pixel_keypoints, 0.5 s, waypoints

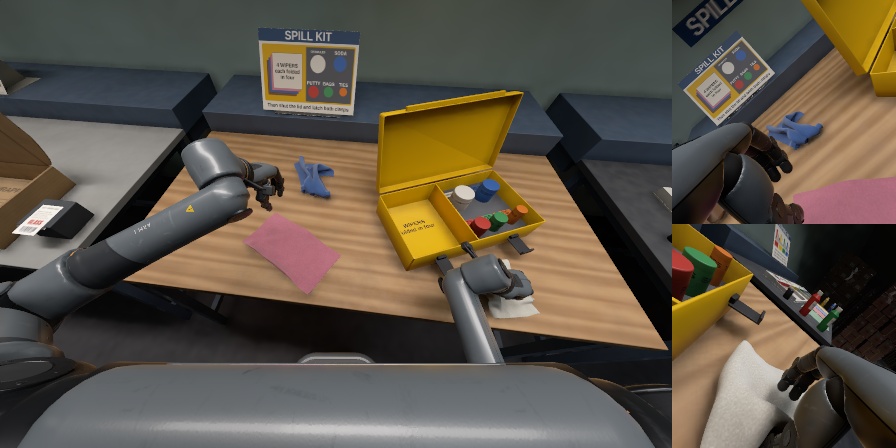R 458 184 635, 18 56 81, 98 -15 -11, 53, tips 17 12 124, 27 81 124, 6 81 124, -13 41 66. L -166 -66 587, -1 57 82, -23 80 -56, 36, tips 16 -21 124, 26 -72 125, 6 -73 125, -13 -41 67. Base. Head 0 55. Camera 660, 0 -57 -82

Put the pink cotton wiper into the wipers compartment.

R720533299666576317694562352t500499500i500501499m500501501r500500501 L424407500t500501500i500500500r500500500 B500500500
